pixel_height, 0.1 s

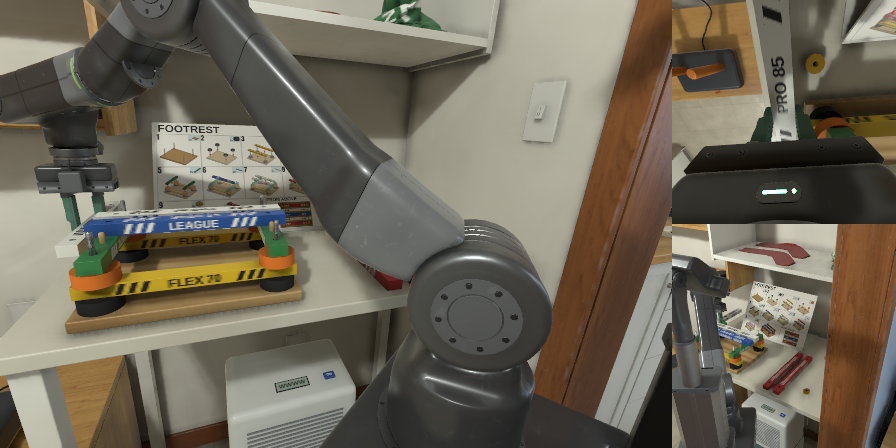R -468 215 593, 0 100 0, 94 0 35, 29. Base. Camera 286, 1 30 95, 100 -4 0

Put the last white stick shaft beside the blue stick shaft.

R083203121500493500490 B500500500
